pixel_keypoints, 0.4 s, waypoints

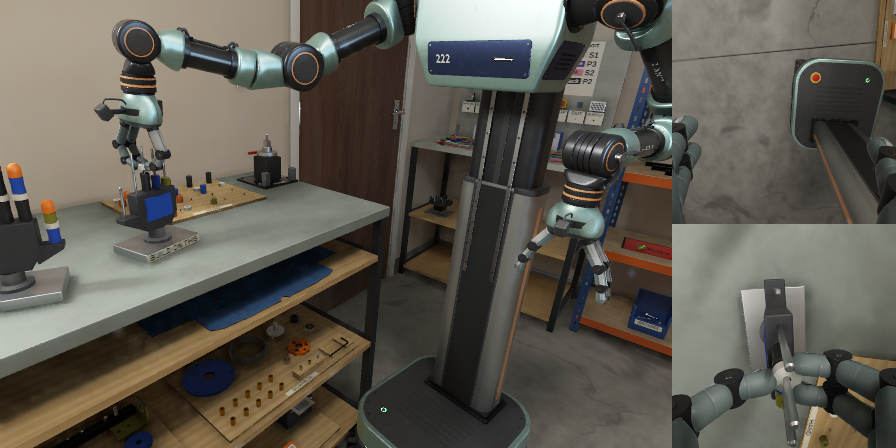R -379 -107 806, -12 91 39, -88 -28 38, 9, tips 0 -14 129, 12 13 130, -12 12 130. L 419 100 762, -4 93 36, -66 -29 69, 126, tips 0 75 145, 12 -74 147, -12 -74 147. Base. Camera 1226, 4 -93 -36

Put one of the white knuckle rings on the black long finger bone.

R306332504313424505306421501t500506498i500493496m500494497 L737489500 B500500500
